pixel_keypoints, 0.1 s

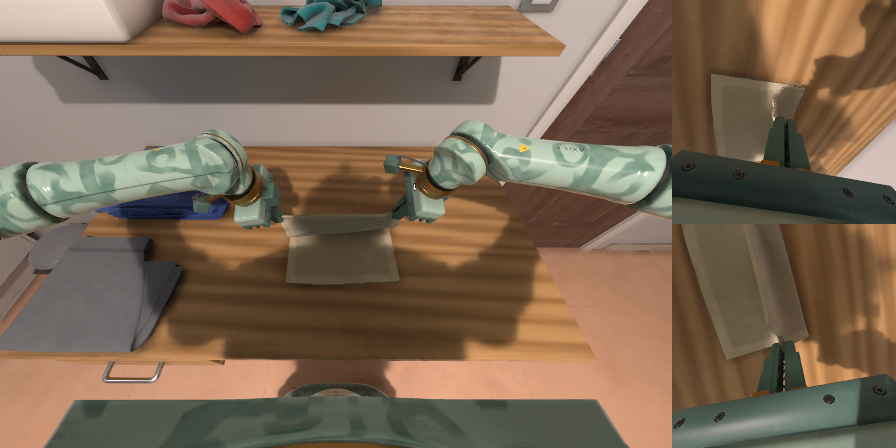R 140 -26 546, -27 38 89, 1 -92 40, 4. L -131 -17 541, 22 34 91, -4 -93 36, 2. Base. Head 0 54. Camera 1327, 0 -58 -81

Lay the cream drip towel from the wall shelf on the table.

R595465508561504512561492506 L413477508442499507442509514 B500500500
